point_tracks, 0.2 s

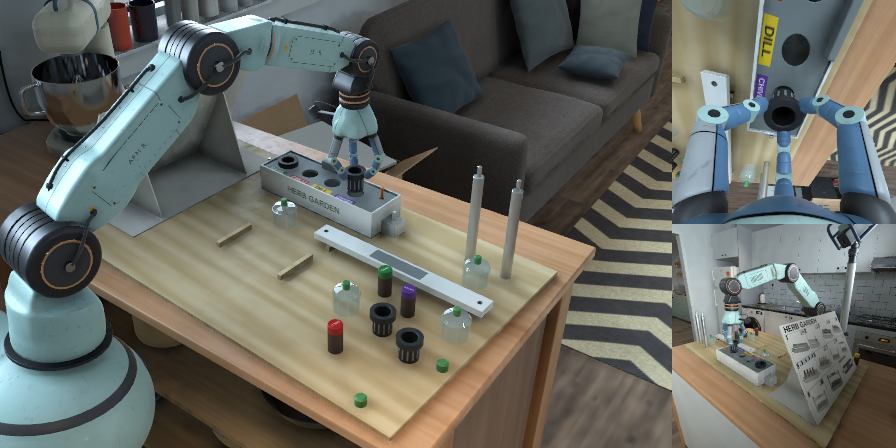R 40 -113 1589, 2 83 56, 83 -33 45, 40, tips 0 -28 146, 24 14 146, -24 14 146. Base. Camera 889, 0 -84 -54
0: (353.6, 116.0, 1.522)
1: (342.4, 172.7, 1.575)
2: (365.9, 164.3, 1.602)
3: (0.000, -0.028, 0.146)
4: (0.024, 0.014, 0.146)
5: (-0.024, 0.014, 0.146)
base: (0.000, 0.000, 0.000)

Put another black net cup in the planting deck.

0: (354.1, 119.5, 1.527)
1: (345.8, 175.1, 1.583)
2: (363.4, 168.7, 1.603)
3: (0.000, -0.019, 0.143)
4: (0.011, 0.006, 0.141)
5: (-0.012, 0.007, 0.141)
